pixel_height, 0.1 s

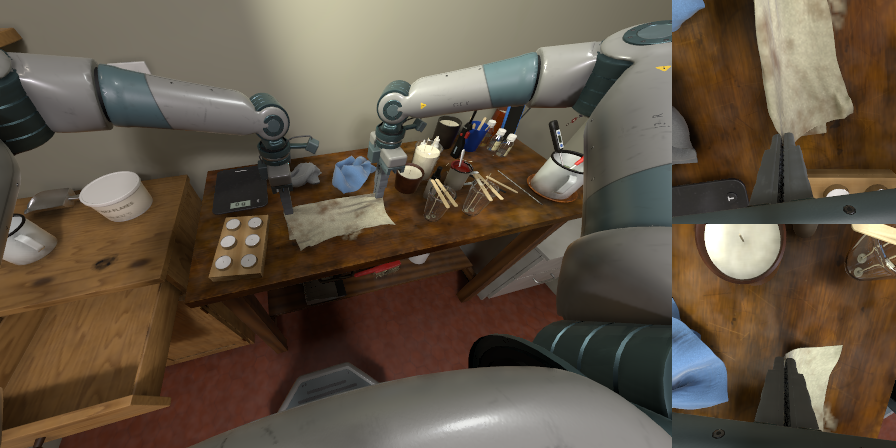R 129 465 505, 0 100 0, 25 -1 -97, 2. L -136 465 438, -1 100 -1, 25 0 -97, 2. Base. Head -14 50. Camera 671, 0 77 63, 100 0 0

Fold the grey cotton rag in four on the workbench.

R374191186501500500498 L288207186501500500498 B500500500 E500500
